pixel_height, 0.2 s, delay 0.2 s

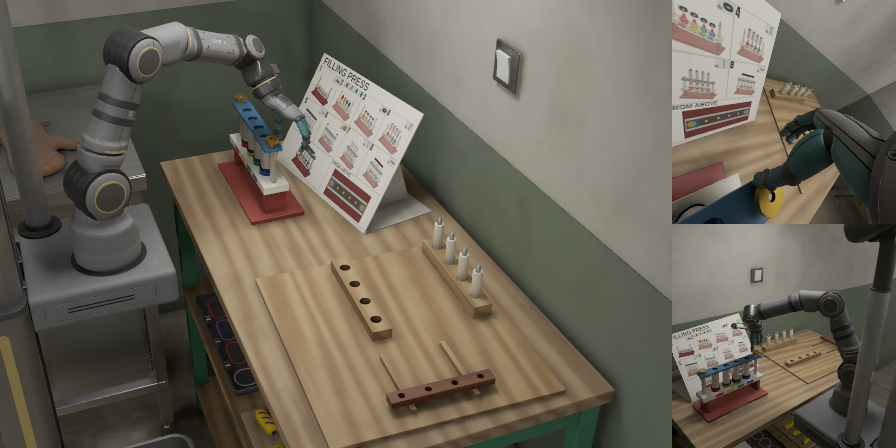R -99 882 1716, 0 100 1, 81 0 -59, 59, tips 17 2 105, 18 74 105, 4 74 105. Base. Camera 1085, 0 54 84, 100 0 0

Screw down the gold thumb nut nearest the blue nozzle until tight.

R286146203500500500495t495504500i500500500m500500500 B500500500
